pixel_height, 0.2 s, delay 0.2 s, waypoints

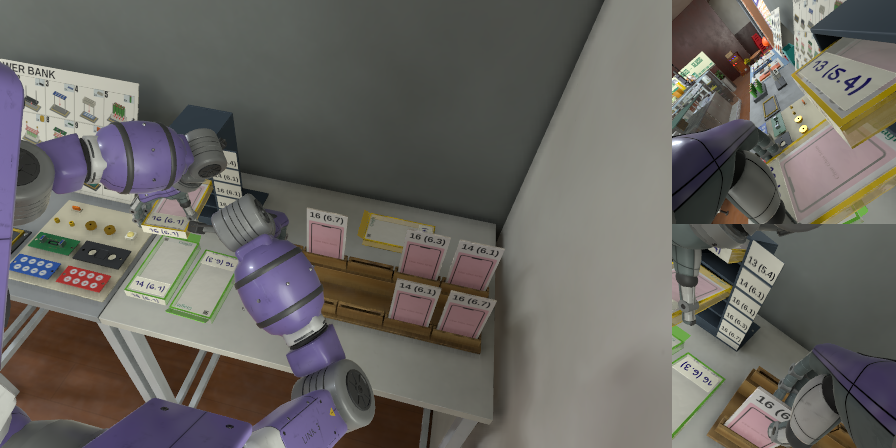R -106 705 586, 0 100 0, 24 0 97, 23, tips 15 28 124, 24 66 126, 6 66 125, -10 40 66. L -317 715 681, -3 100 -4, 99 2 -16, 91, tips 15 9 124, 21 -96 126, 4 -96 126, -12 -97 122. Base. Camera 857, 3 72 69, 100 -5 0

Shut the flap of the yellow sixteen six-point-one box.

R264252152500500500501t500498500i500500500m500500500r500500500 L174207133511507497485t500462503i500524501m500513499r500506500 B500500500
